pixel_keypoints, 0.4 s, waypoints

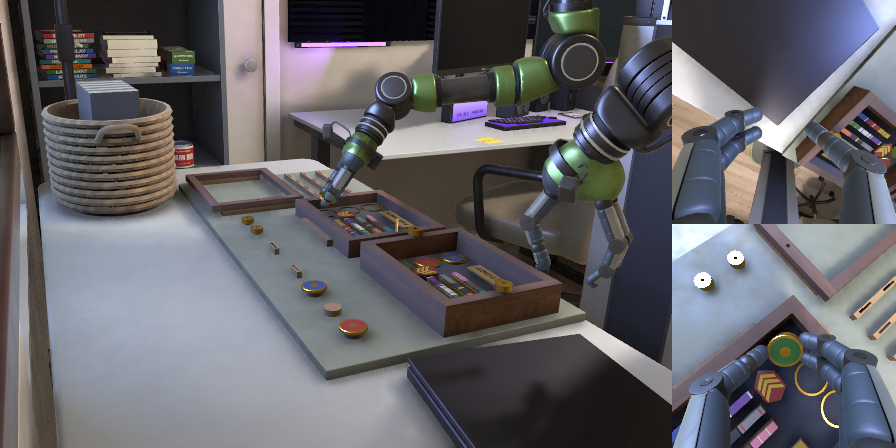R -13 -56 1332, -50 73 46, 21 -41 89, 32, tips 0 -25 145, 12 25 147, -12 25 146. L 284 50 803, -1 94 33, -81 -21 55, 47, tips 0 32 145, 12 -32 147, -12 -32 147. Base. Camera 1196, 2 -94 -33

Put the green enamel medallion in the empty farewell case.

R523396505491470510494460500t500507498i500492498m500493498 L745417500702548502761570498t500500500i500500501m500500501 B500500500
